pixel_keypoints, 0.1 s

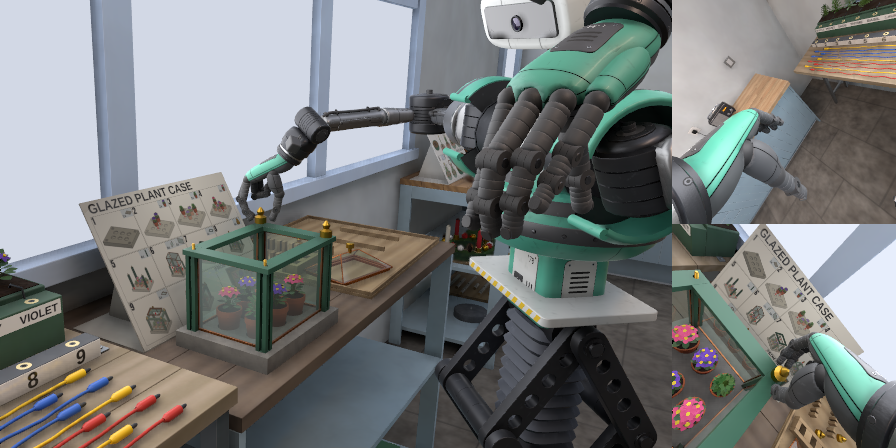R -160 -20 1321, -3 96 28, -99 -7 13, 32, tips 15 23 124, 24 70 125, 7 70 125, -10 41 62, -21 39 56. L 146 -13 450, -4 97 26, 82 -12 57, 96, tips 15 12 123, 21 -106 124, 4 -106 125, -13 -107 122, -28 -104 102. Base. Camera 550, 5 -96 -26

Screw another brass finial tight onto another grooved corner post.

R425402501438484510412485491t500499500i500499500m500500500r500500504l500500501 L718218500 B500500500
